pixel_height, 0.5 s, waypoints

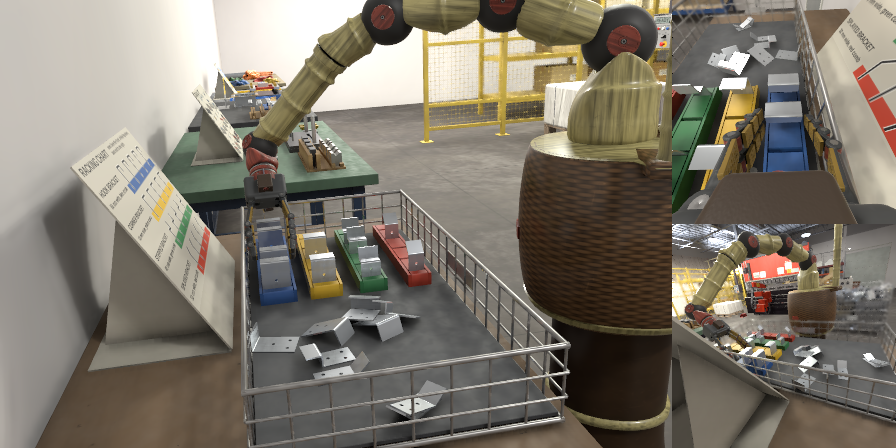R -161 416 1123, 12 65 -75, -99 0 -16, 66. Base. Camera 500, -2 31 95, 100 6 0

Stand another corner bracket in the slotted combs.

R271236110500500500500 B500500500
